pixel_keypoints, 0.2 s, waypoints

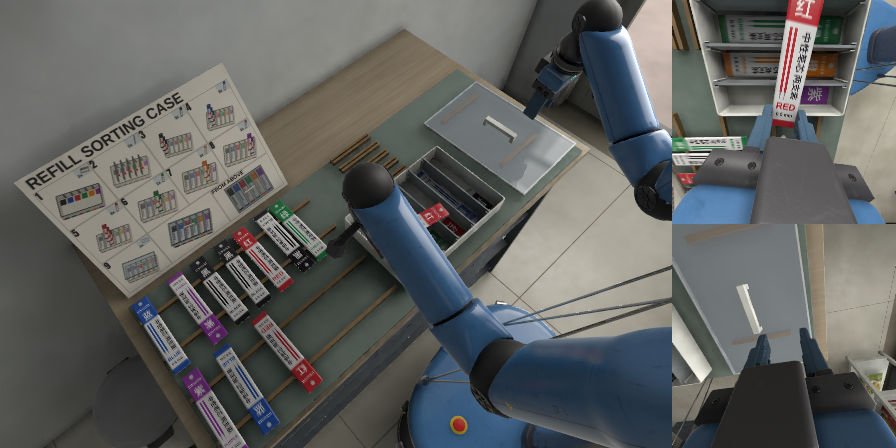R 452 -264 947, -2 42 91, 76 -59 28, 44. L 85 37 831, 17 41 90, 51 74 -43, 33. Base. Camera 830, -5 -48 -87

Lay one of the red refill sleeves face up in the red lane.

R727262500691334500709312500 L545451533551503533549491517 B500500500
